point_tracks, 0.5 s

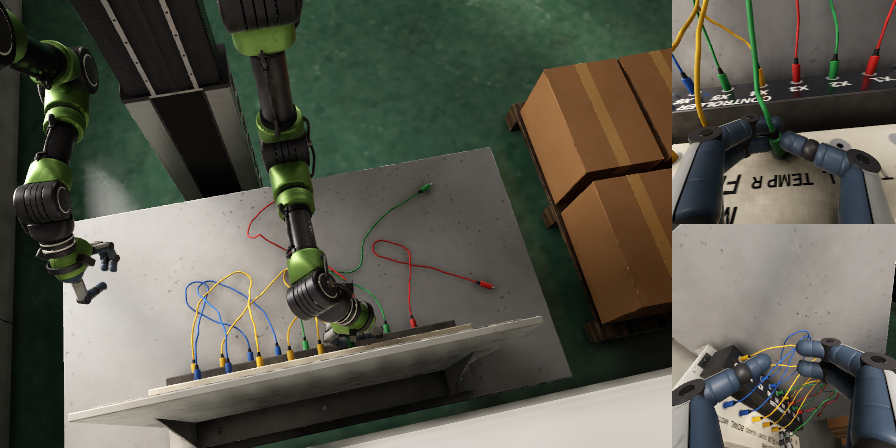R -490 116 1128, 25 41 88, 15 -91 38, 24, tips 0 -21 129, 12 20 131, -12 20 130. L 37 251 1133, 3 55 83, 100 -1 -3, 1, tips 0 5 124, 12 -10 131, -12 -17 131. Base. Camera 2153, 0 -38 -93
0: (68.5, 257.6, 1.022)
1: (104.2, 286.9, 1.119)
2: (110.6, 267.5, 1.136)
3: (0.000, -0.021, 0.129)
4: (0.012, 0.020, 0.131)
5: (-0.012, 0.020, 0.130)
10: (351.8, 316.7, 1.033)
11: (356.9, 339.0, 1.133)
12: (347.4, 339.1, 1.134)
13: (0.000, 0.005, 0.124)
14: (0.012, -0.010, 0.131)
15: (-0.012, -0.017, 0.131)
base: (0.000, 0.000, 0.000)

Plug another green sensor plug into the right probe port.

0: (69.0, 258.1, 1.022)
1: (104.5, 287.4, 1.119)
2: (111.0, 267.9, 1.136)
3: (0.000, -0.022, 0.129)
10: (355.1, 321.7, 1.024)
11: (359.4, 340.3, 1.128)
12: (350.1, 339.8, 1.129)
13: (0.000, -0.006, 0.117)
14: (0.012, 0.003, 0.121)
15: (-0.012, 0.004, 0.122)
